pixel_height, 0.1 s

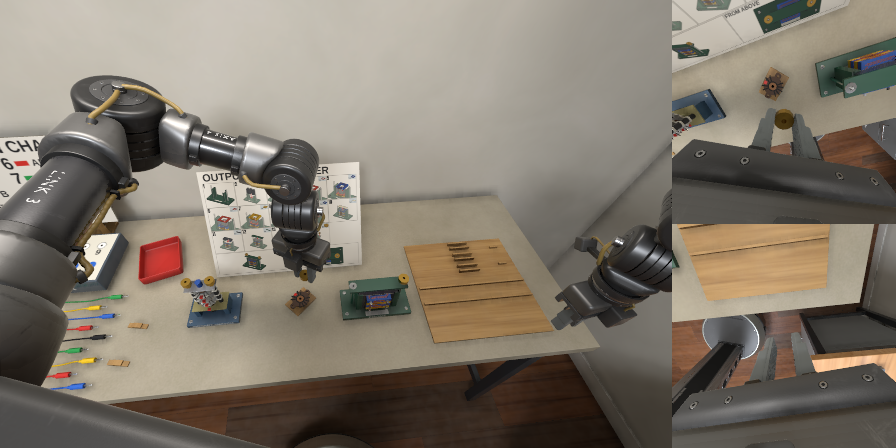R 442 545 239, 0 100 0, 98 0 22, 22. L -71 574 362, -1 100 0, 91 0 -42, 25. Base. Camera 736, 0 74 67, 100 0 0

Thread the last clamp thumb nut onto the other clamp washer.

R566320191 L331275149501489499485 B500500500
